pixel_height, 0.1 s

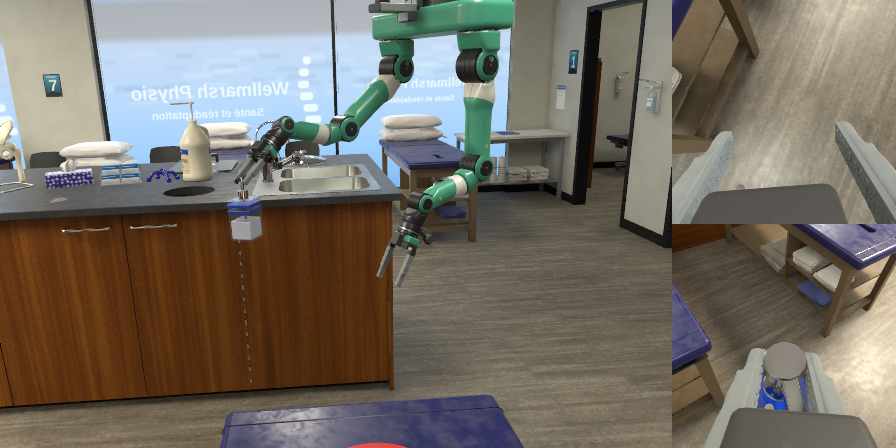R -292 299 1615, -49 56 -67, -81 0 59, 30. L 138 595 1535, -41 88 -25, -51 0 86, 80. Base. Camera 793, -1 27 96, 100 4 0

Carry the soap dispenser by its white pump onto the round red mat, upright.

R241179496500500500470 L388277199500500500500 B536520544
